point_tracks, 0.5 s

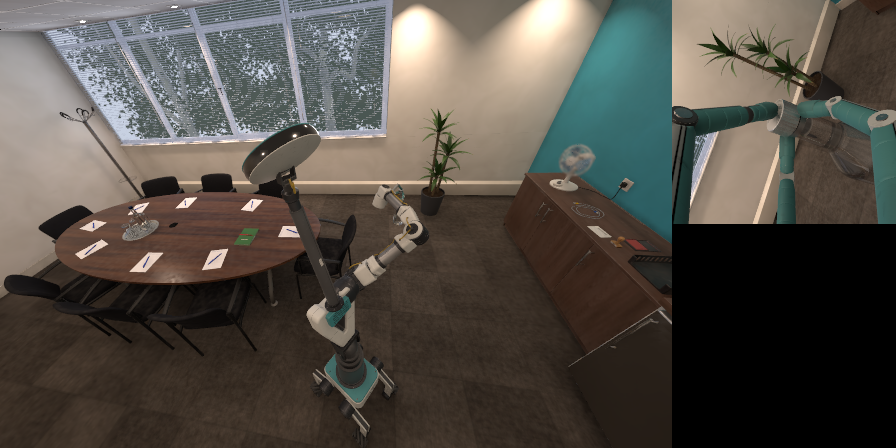R 454 -230 1563, 64 -31 70, -8 88 47, 23, tips 0 -12 198, 14 12 199, -17 14 199. Base. Camera 1298, -9 -77 -63
0: (392.1, 193.9, 1.479)
1: (400.7, 187.1, 1.553)
2: (399.4, 192.9, 1.573)
3: (0.000, -0.012, 0.198)
4: (0.014, 0.012, 0.199)
5: (-0.017, 0.014, 0.199)
base: (0.000, 0.000, 0.000)

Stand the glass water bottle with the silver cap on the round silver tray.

0: (392.1, 193.6, 1.476)
1: (401.1, 185.2, 1.544)
2: (399.0, 194.2, 1.575)
3: (0.001, 0.012, 0.188)
4: (-0.036, -0.020, 0.164)
5: (0.033, -0.012, 0.170)
base: (-0.004, 0.085, 0.046)
